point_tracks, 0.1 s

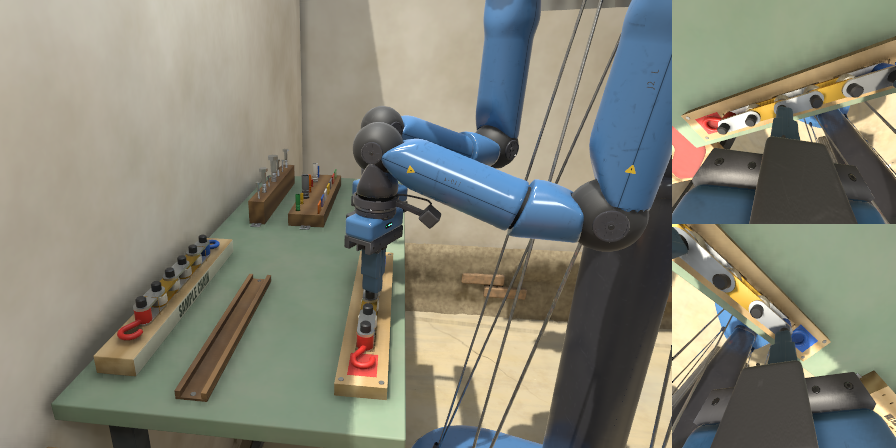R 79 40 944, -1 93 36, -74 -25 63, 0. L 60 97 806, -1 93 36, 61 -28 74, 0. Base. Camera 452, 1 -93 -36
0: (378.7, 183.5, 0.900)
1: (380.2, 245.2, 0.937)
2: (371.9, 242.3, 0.950)
10: (374.4, 213.0, 0.763)
11: (374.8, 279.8, 0.814)
12: (368.0, 284.3, 0.799)
base: (0.000, 0.000, 0.000)

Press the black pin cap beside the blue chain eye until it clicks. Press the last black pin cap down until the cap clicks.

0: (374.3, 175.2, 0.915)
1: (384.5, 239.1, 0.939)
2: (360.8, 230.8, 0.978)
10: (372.2, 219.3, 0.765)
11: (373.3, 285.5, 0.816)
12: (366.5, 290.1, 0.801)
base: (0.000, 0.000, -0.001)
